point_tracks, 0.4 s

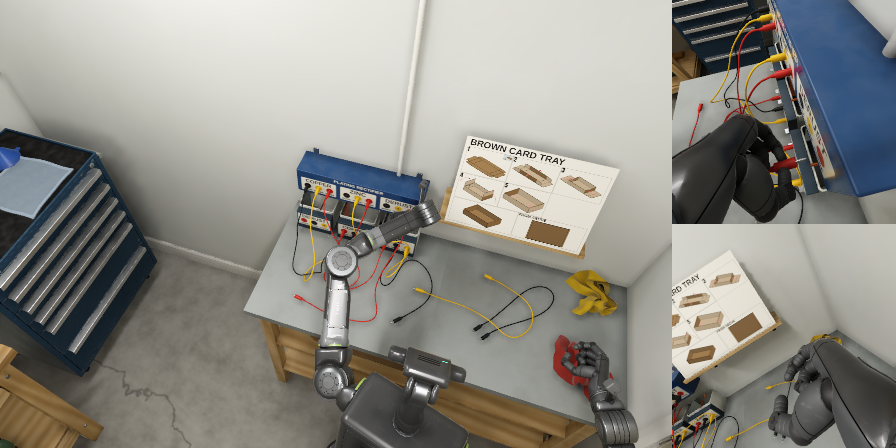R 602 325 1283, -53 -34 78, 81 -47 35, 9, tips 17 29 106, 18 64 108, 6 43 74, -10 40 66, -22 39 59. L 243 0 1707, 34 24 91, 94 -1 -35, 1, tips 16 -34 106, 18 -56 108, 7 -46 62, -10 -44 56, -22 -42 51. Base. Camera 1602, -1 -59 -81
0: (611.9, 375.3, 1.189)
1: (563.6, 351.7, 1.277)
2: (571.0, 345.3, 1.288)
3: (0.017, 0.029, 0.106)
4: (0.018, 0.064, 0.108)
5: (0.006, 0.043, 0.074)
6: (-0.010, 0.040, 0.066)
7: (-0.022, 0.039, 0.059)
10: (397.6, 214.4, 1.597)
11: (408.4, 223.1, 1.703)
12: (402.3, 223.1, 1.710)
13: (0.016, -0.034, 0.106)
14: (0.018, -0.056, 0.108)
15: (0.007, -0.046, 0.062)
16: (-0.010, -0.044, 0.056)
17: (-0.022, -0.042, 0.051)
base: (0.000, 0.000, 0.000)

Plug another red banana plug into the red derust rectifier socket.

0: (611.9, 375.4, 1.189)
1: (563.6, 351.7, 1.277)
2: (570.9, 345.3, 1.287)
4: (0.018, 0.065, 0.108)
5: (0.006, 0.044, 0.074)
10: (397.9, 211.3, 1.601)
11: (408.7, 221.4, 1.706)
12: (402.9, 221.4, 1.713)
13: (0.017, -0.042, 0.103)
14: (0.020, -0.047, 0.103)
16: (-0.010, -0.043, 0.056)
17: (-0.021, -0.042, 0.050)
